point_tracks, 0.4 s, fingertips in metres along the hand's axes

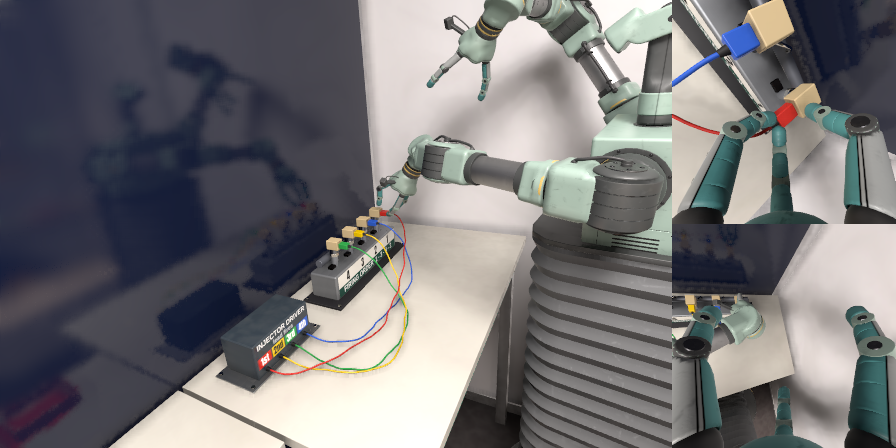R 323 -390 1089, -20 41 89, 91 -27 32, 142, tips 0 -82 147, 71 41 147, -71 41 147. L 175 -52 1354, -37 70 61, -79 -58 20, 28, tips 0 35 147, 13 -11 150, -7 -11 148. Base. Camera 630, -11 -93 -36
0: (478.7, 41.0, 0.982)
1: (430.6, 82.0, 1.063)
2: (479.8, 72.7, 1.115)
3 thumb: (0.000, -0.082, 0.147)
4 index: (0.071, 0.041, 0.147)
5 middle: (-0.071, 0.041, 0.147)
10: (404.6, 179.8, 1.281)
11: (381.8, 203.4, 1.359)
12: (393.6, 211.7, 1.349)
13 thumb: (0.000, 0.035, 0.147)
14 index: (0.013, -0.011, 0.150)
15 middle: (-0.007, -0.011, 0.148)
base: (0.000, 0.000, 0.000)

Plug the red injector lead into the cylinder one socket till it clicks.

0: (478.2, 41.1, 0.983)
1: (430.3, 82.2, 1.063)
2: (479.4, 72.8, 1.116)
10: (395.7, 177.1, 1.290)
11: (374.5, 201.3, 1.367)
12: (383.1, 207.6, 1.360)
13 thumb: (0.000, 0.036, 0.147)
14 index: (0.006, -0.004, 0.146)
15 middle: (-0.003, 0.003, 0.144)
